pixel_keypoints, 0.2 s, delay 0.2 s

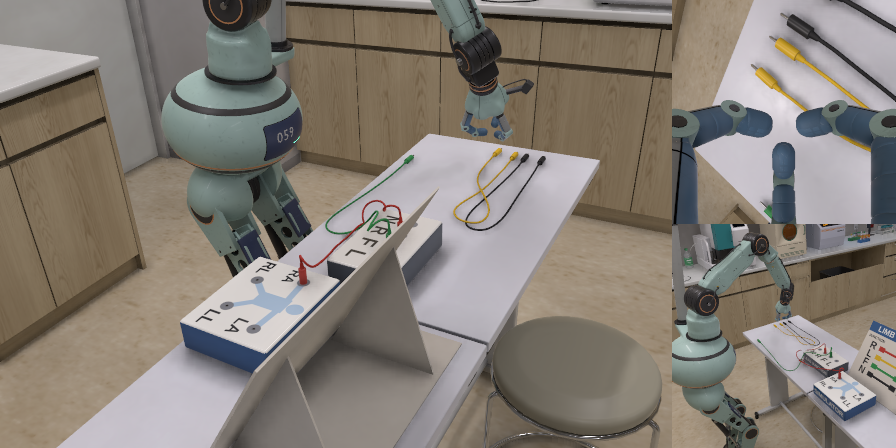R 361 -212 1550, 31 55 78, -43 81 -40, 21, tips 0 -18 133, 16 9 133, -16 9 133. Base. Camera 1417, -6 -87 -49

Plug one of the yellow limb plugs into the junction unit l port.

R651332532663366532656390532t500500499i500500500m500500500
